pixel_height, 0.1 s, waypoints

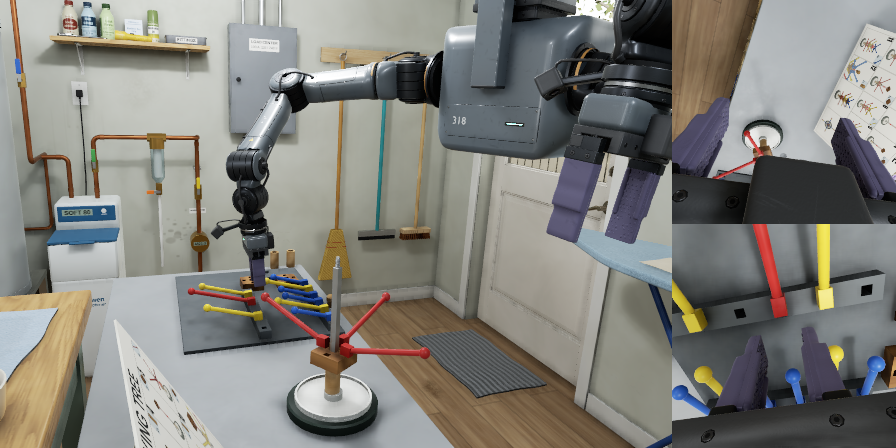R -181 453 1205, 8 100 2, -32 0 95, 32. L 262 117 486, -16 99 -1, -84 -14 -53, 94. Base. Camera 550, 1 24 97, 100 -4 0

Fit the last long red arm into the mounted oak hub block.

R248282089500499500500 L594227434 B500500500
